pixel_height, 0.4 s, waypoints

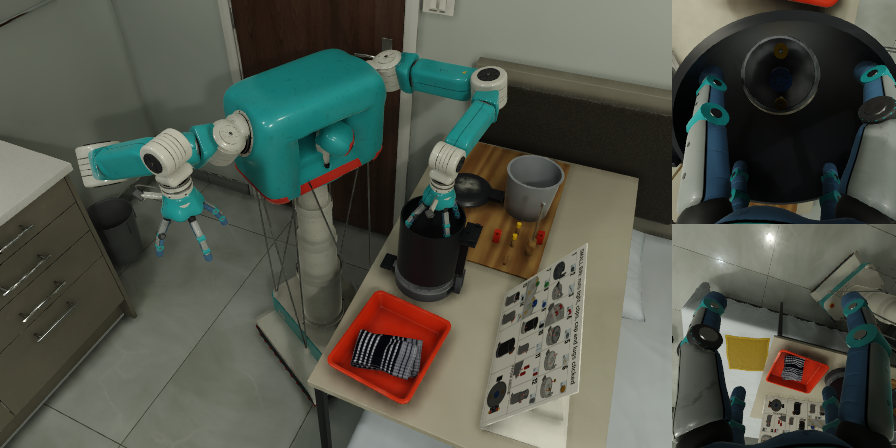R -326 789 788, 0 100 0, 81 0 59, 126, tips 0 -73 123, 72 0 123, 0 72 123, -72 0 123. L 227 1007 1039, -5 100 4, -94 -3 -35, 126, tips 0 81 117, 75 0 123, 0 -71 125, -74 0 124. Base. Camera 1239, -2 70 72, 100 3 0

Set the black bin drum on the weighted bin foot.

R191235450i500500500r500500500 L434220235499501500500t500525480i521500478m500475476r477500477 B500500500
